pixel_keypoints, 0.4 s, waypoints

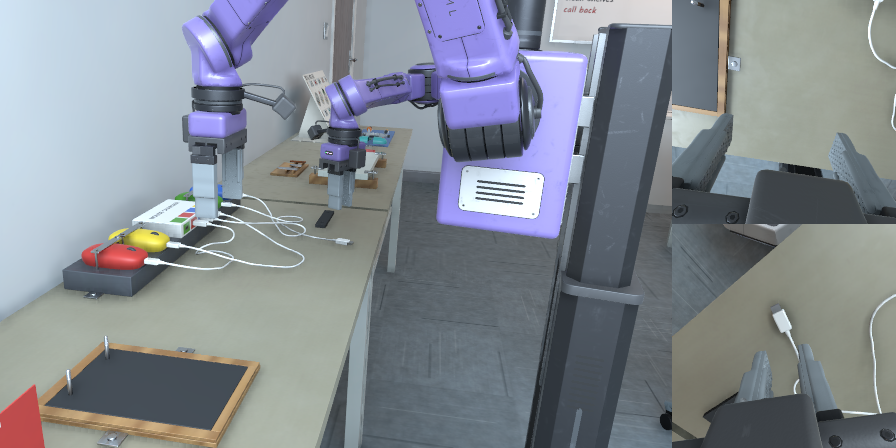R 9 -47 1217, -5 95 30, -59 22 -78, 27. L -161 -35 818, -4 95 30, 16 -29 94, 92. Base. Camera 413, 4 -95 -30

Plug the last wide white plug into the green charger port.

R516386496517469498508476494 L383332500 B500500500
